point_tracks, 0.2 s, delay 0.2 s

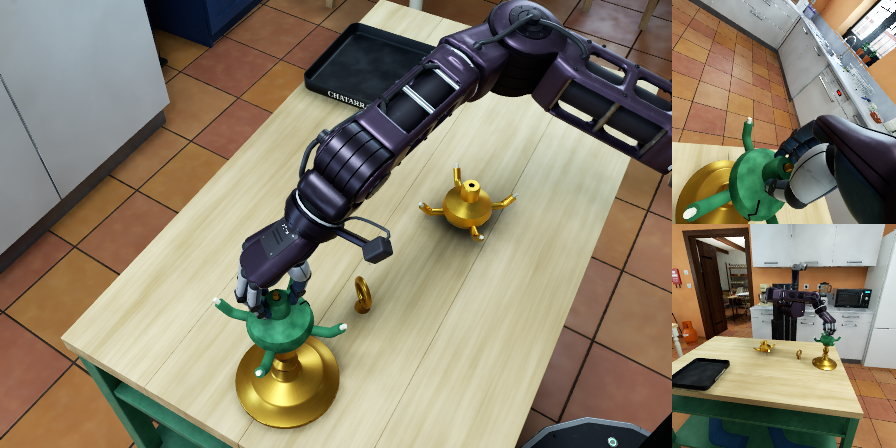R -66 90 750, 0 64 77, -92 31 -25, 21, tips 13 23 104, 18 56 105, 3 55 105, -11 49 102, -24 51 92. Base. Camera 836, -1 -63 -77
0: (268.9, 237.0, 0.657)
1: (293.8, 295.7, 0.755)
2: (260.6, 307.6, 0.745)
3: (0.013, 0.023, 0.104)
4: (0.018, 0.056, 0.105)
5: (0.003, 0.055, 0.105)
6: (-0.011, 0.049, 0.102)
7: (-0.024, 0.051, 0.092)
base: (0.000, 0.000, 0.000)

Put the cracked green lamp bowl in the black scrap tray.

0: (267.4, 222.1, 0.638)
1: (286.9, 286.5, 0.734)
2: (265.4, 294.1, 0.728)
3: (0.014, 0.044, 0.097)
4: (0.017, 0.043, 0.101)
5: (0.003, 0.047, 0.102)
